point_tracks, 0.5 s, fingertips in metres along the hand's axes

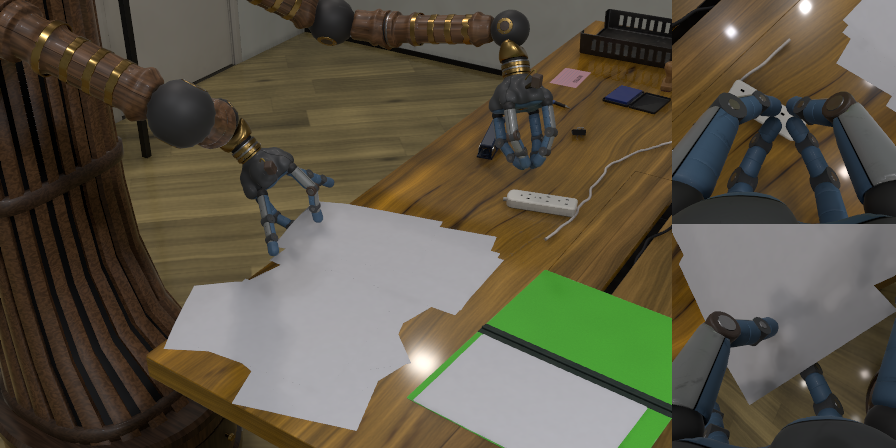R -58 -8 1902, 65 74 16, -66 45 60, 27, tips 0 -23 179, 146 0 157, 0 24 179, -146 0 158. L 405 -134 1894, 13 99 -7, -61 2 -79, 15, tips 0 17 179, 17 0 179, 0 -17 178, -17 0 179. Base. Camera 998, -2 -85 -52
0: (269.7, 176.5, 1.882)
1: (314.7, 214.2, 1.887)
2: (300.2, 224.3, 1.916)
3 thumb: (0.000, -0.023, 0.179)
4 index: (0.146, 0.000, 0.157)
5 middle: (0.000, 0.024, 0.179)
6 ring: (-0.146, 0.000, 0.158)
10: (520.0, 103.2, 1.903)
11: (524.4, 158.9, 1.880)
12: (531.7, 159.5, 1.908)
13 thumb: (0.000, 0.017, 0.179)
14 index: (0.017, 0.000, 0.179)
15 middle: (0.000, -0.017, 0.178)
16 ring: (-0.017, 0.000, 0.179)
base: (0.000, 0.000, 0.000)

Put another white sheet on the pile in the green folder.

0: (270.1, 169.8, 1.874)
1: (313.2, 208.8, 1.883)
2: (304.8, 215.3, 1.900)
3 thumb: (0.000, -0.012, 0.179)
5 middle: (0.000, 0.014, 0.179)
6 ring: (-0.146, 0.001, 0.157)
10: (519.9, 103.2, 1.903)
11: (524.3, 158.8, 1.880)
12: (531.7, 159.5, 1.908)
14 index: (0.018, 0.000, 0.179)
